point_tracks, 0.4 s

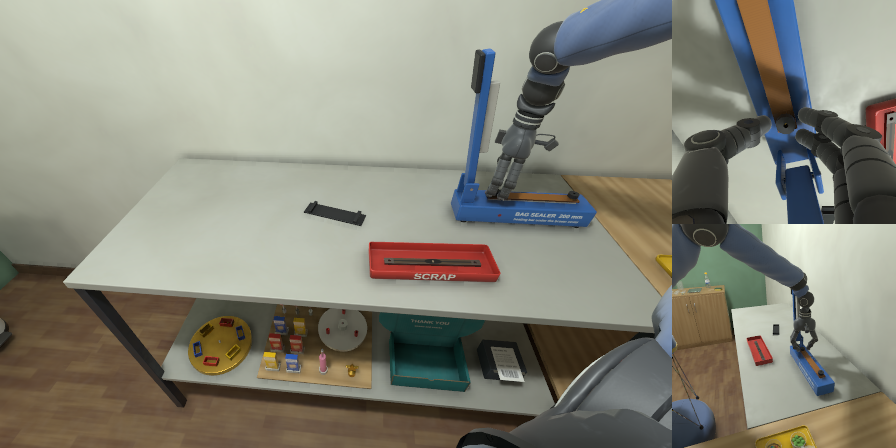R 443 -103 868, -5 75 66, -38 59 -71, 32, tips 0 -28 177, 15 27 178, -15 27 178. Camera 591, 0 -76 -65
0: (514.3, 145.7, 0.789)
1: (496.1, 180.7, 0.886)
2: (495.7, 190.4, 0.849)
3: (0.000, -0.028, 0.177)
4: (0.015, 0.027, 0.178)
5: (-0.015, 0.027, 0.178)

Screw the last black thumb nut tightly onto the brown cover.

0: (513.0, 145.6, 0.789)
1: (488.8, 181.4, 0.882)
2: (500.7, 189.5, 0.854)
3: (0.000, -0.023, 0.177)
4: (0.015, 0.022, 0.178)
5: (-0.015, 0.022, 0.178)
